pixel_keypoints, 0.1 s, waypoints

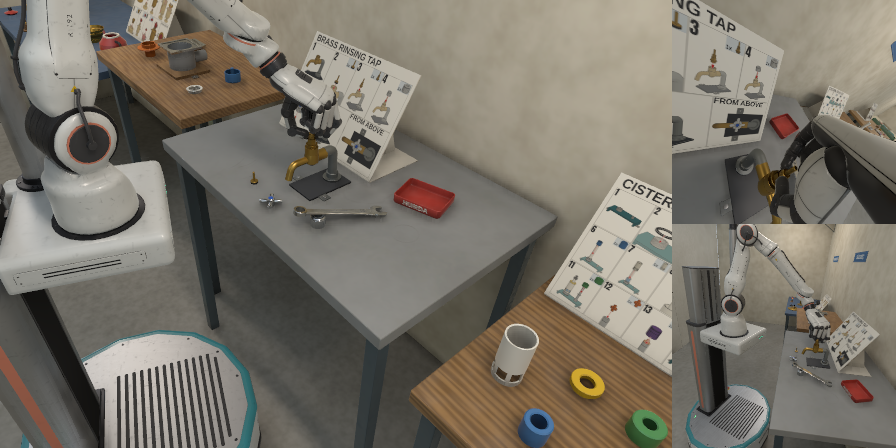R -54 -206 1199, 0 80 60, 99 8 -11, 4, tips 23 45 155, 26 78 156, 9 64 89, -14 61 79, -31 60 72. Base. Camera 1570, 4 -78 -62

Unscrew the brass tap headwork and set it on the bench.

R476303498474373498481373502t504511496i501494497m500500500r500500500l501499501 B500500500
